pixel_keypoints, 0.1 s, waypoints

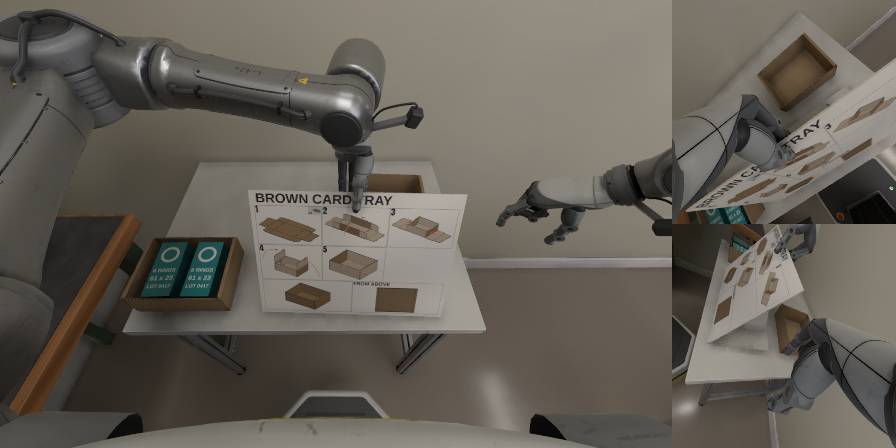R 386 14 555, 0 61 79, -85 -41 32, 50, tips 11 6 134, 16 97 135, 7 47 80, -11 44 71. L 40 -41 538, -4 93 37, -6 37 -93, 0, tips 17 -40 134, 25 -54 135, 7 -54 134, -11 -53 131. Base. Head 0 52. Camera 646, 0 -61 -79

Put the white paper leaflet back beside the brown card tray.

R727446500704519502671499499t500500500i500499500m500500500r500500500 L522372516518467515518463515t499471487i495516492m499506496r500506498 B501500500 E502500
